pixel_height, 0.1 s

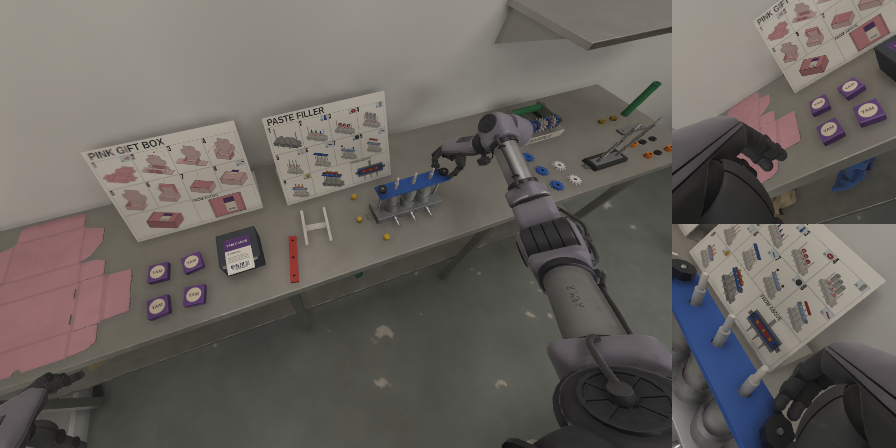R 351 629 600, 0 100 -1, -74 1 67, 37, tips 15 21 124, 23 73 125, 5 73 125, -11 40 66, -27 38 60. L -455 560 -35, 0 100 0, 56 0 -83, 96, tips 15 12 123, 26 -105 124, 5 -106 125, -16 -106 122, -40 -102 103. Base. Head -34 58. Camera 775, 0 85 53, 100 0 0

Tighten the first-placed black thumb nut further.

R443169146501487500499t500500500i500500500m500500500r500500500l500500500 L073410216 B500500500
